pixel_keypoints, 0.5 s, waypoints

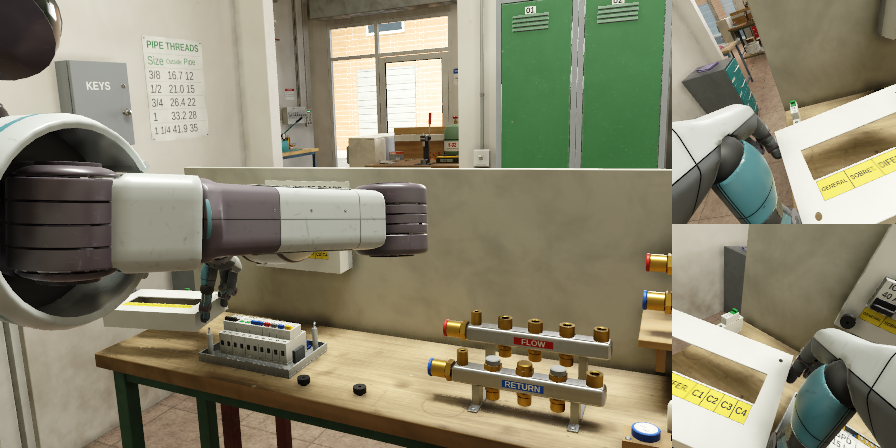R -280 191 1425, -20 95 26, 29 -19 94, 51, tips 19 9 153, 21 106 155, 9 54 93. L -528 190 1498, 30 95 11, -27 20 -94, 51, tips 20 -9 153, 21 -107 155, 9 -54 93. Base. Camera 1421, -5 -98 -19

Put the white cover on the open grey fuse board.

R416525454399609454416593460t509499500i503501500m500500500 L299520472308596476323587464t502495500i501506500m500501496 B500500500
